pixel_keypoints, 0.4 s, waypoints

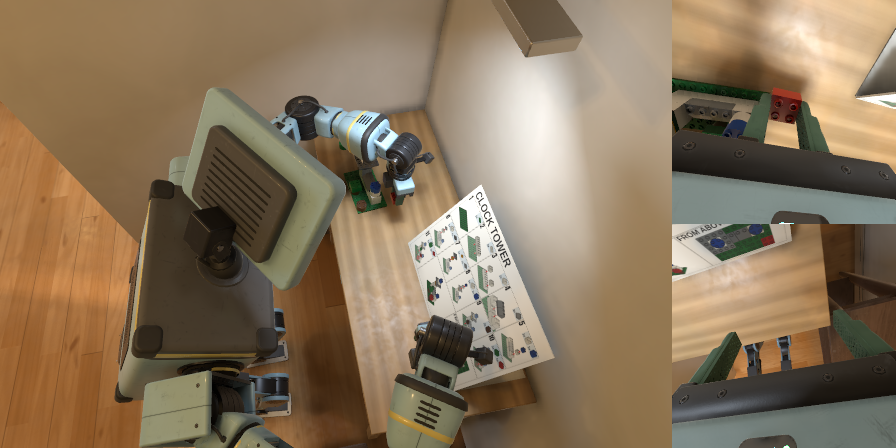R 188 297 875, 3 49 87, 13 86 -49, 110. L 180 -82 1232, 5 49 87, 21 85 -49, 30. Base. Camera 1116, -3 -50 -87

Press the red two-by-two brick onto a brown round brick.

R599690500 L535417482535460488532451477 B500500500
